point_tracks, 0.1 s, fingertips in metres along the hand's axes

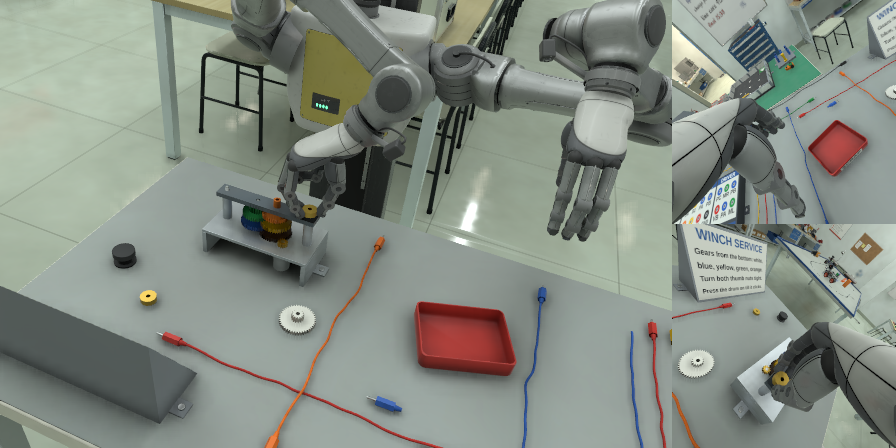R -41 -25 883, -11 78 61, -99 -11 -4, 17, tips 16 34 134, 26 66 135, 6 67 135, -11 44 66. L 303 -31 753, -11 78 61, 27 -57 78, 104, tips 9 10 133, 25 -112 135, 6 -113 135, -11 -113 131. Camera 648, 11 -79 -61
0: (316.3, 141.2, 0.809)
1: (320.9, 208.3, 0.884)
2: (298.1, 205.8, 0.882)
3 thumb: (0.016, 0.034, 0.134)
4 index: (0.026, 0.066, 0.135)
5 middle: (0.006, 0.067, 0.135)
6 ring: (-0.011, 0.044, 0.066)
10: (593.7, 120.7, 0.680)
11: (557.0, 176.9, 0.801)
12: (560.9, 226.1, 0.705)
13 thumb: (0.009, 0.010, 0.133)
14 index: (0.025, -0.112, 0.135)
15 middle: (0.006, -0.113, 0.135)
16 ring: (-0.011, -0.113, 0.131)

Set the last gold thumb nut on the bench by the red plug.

0: (315.5, 140.9, 0.809)
1: (315.2, 205.7, 0.887)
2: (303.1, 208.2, 0.878)
3 thumb: (0.017, 0.047, 0.130)
4 index: (0.025, 0.059, 0.133)
5 middle: (0.006, 0.060, 0.132)
6 ring: (-0.011, 0.044, 0.063)
10: (593.6, 120.3, 0.680)
11: (556.9, 176.6, 0.801)
12: (560.8, 225.8, 0.705)
